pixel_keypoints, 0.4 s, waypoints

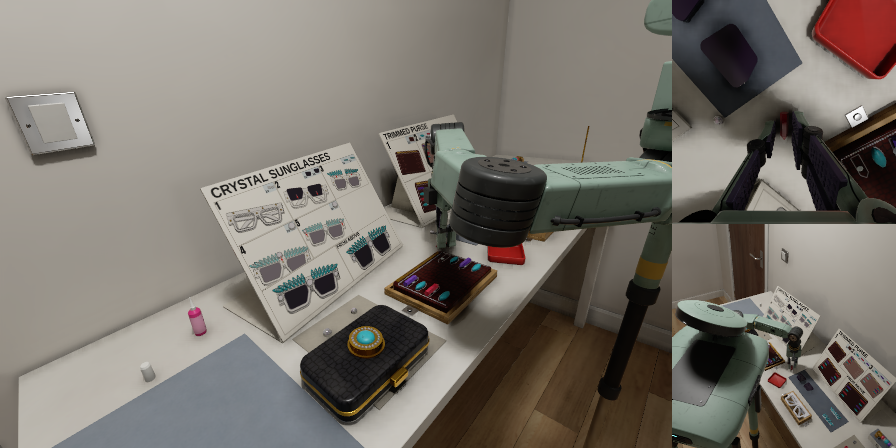R 271 35 824, 10 92 39, 15 37 -92, 20. Base. Camera 401, -10 -92 -39

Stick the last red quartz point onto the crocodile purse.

R607457503602519498608527507 B500500500
